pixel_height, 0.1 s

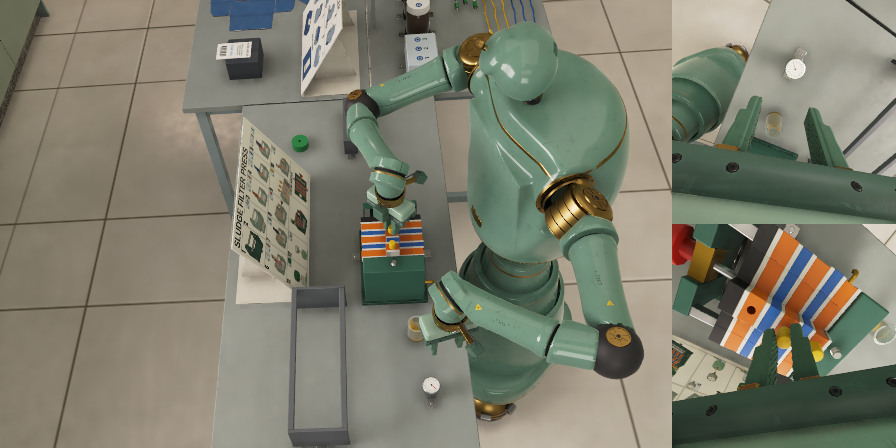R 34 1385 966, 1 100 0, 72 -1 -70, 15. L 132 1345 631, -1 100 -1, -96 -1 -27, 46. Base. Camera 1584, -6 81 58, 100 7 0

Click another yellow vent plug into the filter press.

R391228193500500500485 L445344239 B500500500
